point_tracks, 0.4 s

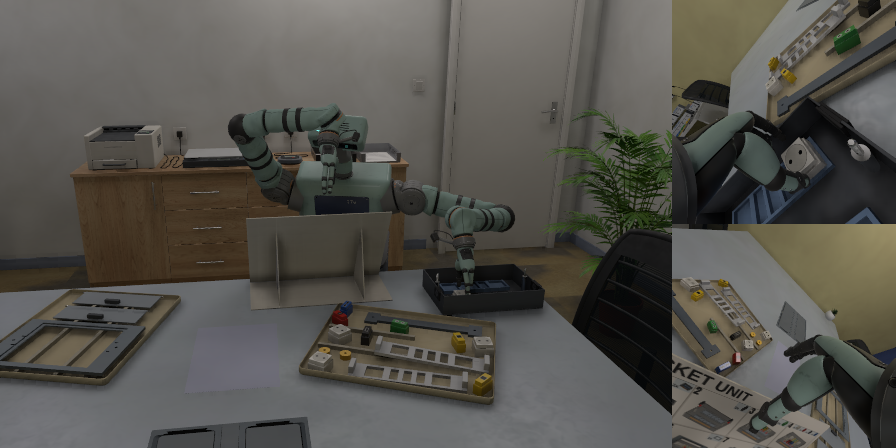R -16 -108 1588, 0 95 31, -12 31 -94, 81, tips 13 -10 103, 18 89 104, 3 90 105. L 367 185 1623, -1 95 32, -14 -32 94, 37, tips 13 -7 104, 13 -74 106, 5 -38 57. Base. Camera 742, 0 -95 -31
0: (329.2, 142.5, 1.551)
1: (331.6, 180.6, 1.635)
2: (326.9, 189.3, 1.540)
3: (0.013, -0.010, 0.103)
4: (0.018, 0.089, 0.104)
5: (0.003, 0.090, 0.105)
10: (465.6, 248.3, 1.585)
11: (458.7, 283.0, 1.650)
12: (465.6, 291.3, 1.597)
13: (0.013, -0.007, 0.104)
14: (0.013, -0.074, 0.106)
15: (0.005, -0.038, 0.057)
base: (0.000, 0.000, 0.000)

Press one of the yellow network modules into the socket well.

0: (329.1, 142.4, 1.551)
1: (331.5, 180.5, 1.636)
2: (326.8, 189.2, 1.541)
10: (466.7, 236.3, 1.522)
11: (459.7, 273.2, 1.585)
12: (466.5, 281.0, 1.535)
13: (0.013, -0.008, 0.104)
14: (0.013, -0.070, 0.106)
15: (0.005, -0.036, 0.062)
